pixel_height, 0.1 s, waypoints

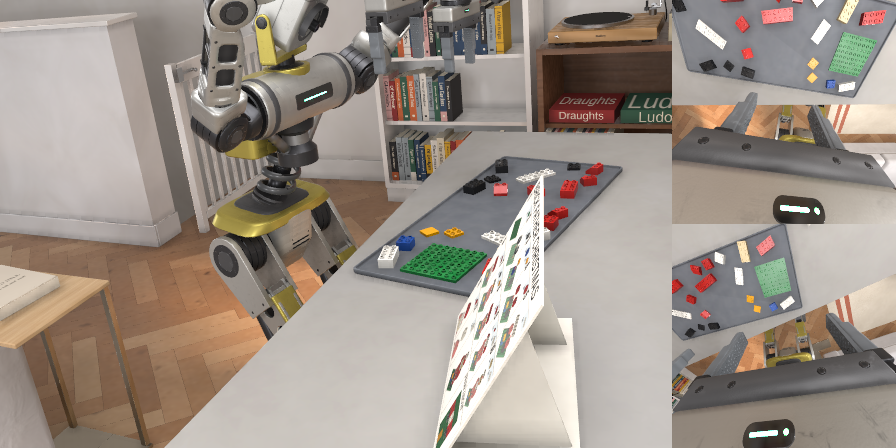R 78 289 1428, 0 100 0, -63 0 -78, 110. L 218 361 1677, 0 100 0, -64 0 -77, 71. Base. Camera 717, -5 38 92, 99 13 0

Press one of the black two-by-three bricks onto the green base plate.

R399058428 L471073309500535500475 B500500500
